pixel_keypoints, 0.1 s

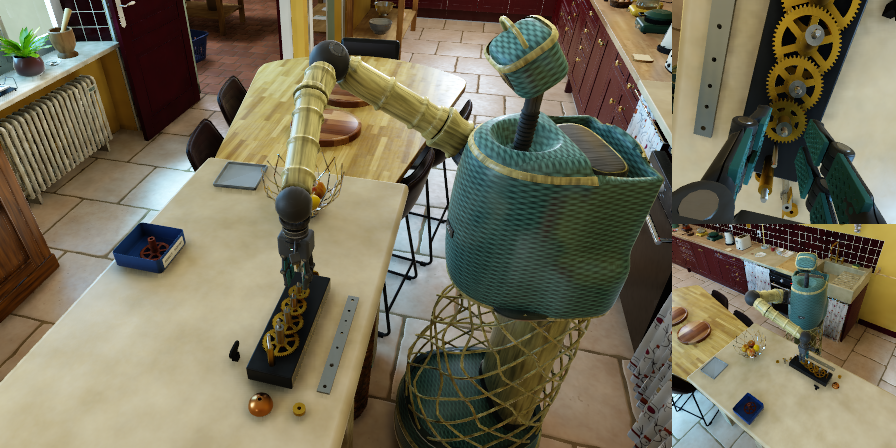R -99 139 1296, 0 80 60, -97 -16 20, 37. Base. Camera 1037, 0 -79 -61

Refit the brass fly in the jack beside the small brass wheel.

R460501507472557507451552507 B500500500
